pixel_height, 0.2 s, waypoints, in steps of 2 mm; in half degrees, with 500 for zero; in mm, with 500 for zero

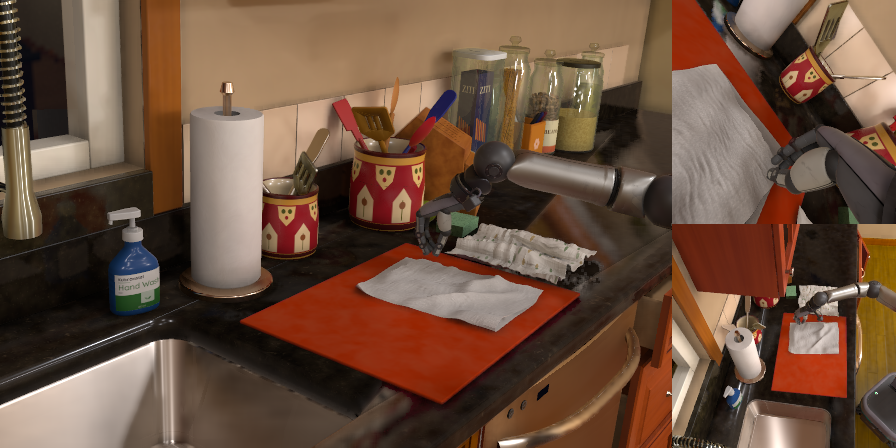R 198 527 1416, 1 100 0, -86 1 51, 4, tips 12 31 105, 18 47 106, 3 48 105, -10 48 102. Camera 1487, 2 33 95, 100 -5 0

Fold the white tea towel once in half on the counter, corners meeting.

R429259468501505502500t500500500i500500500m500499500
